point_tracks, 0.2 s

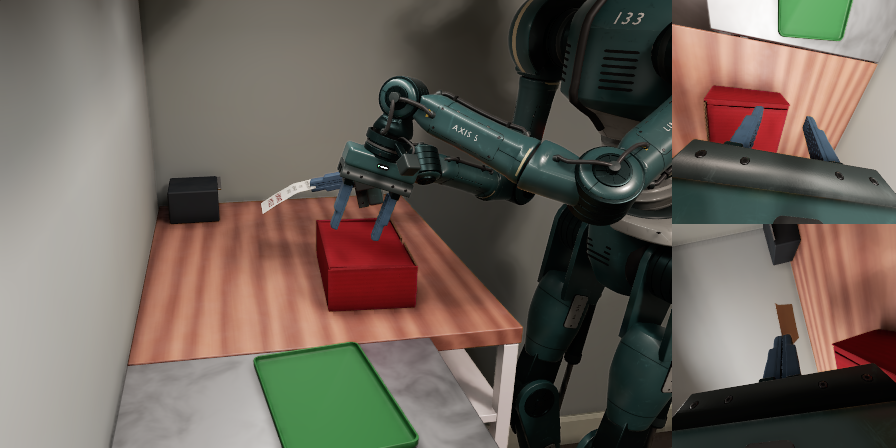R -37 -76 1281, -97 17 15, 22 92 32, 0. L 32 4 1028, -33 90 30, -94 -28 -20, 57. Base. Camera 508, 0 -94 -34
0: (376.9, 172.1, 1.262)
1: (314.8, 178.7, 1.278)
2: (317.1, 188.5, 1.284)
10: (382.4, 153.5, 0.993)
11: (332.3, 218.5, 1.021)
12: (378.3, 232.0, 1.036)
base: (0.000, 0.000, 0.000)

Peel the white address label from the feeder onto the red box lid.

0: (397.6, 177.5, 1.224)
1: (333.4, 184.1, 1.240)
2: (335.7, 194.1, 1.247)
10: (382.4, 153.6, 0.993)
11: (332.3, 218.6, 1.021)
12: (378.4, 232.1, 1.036)
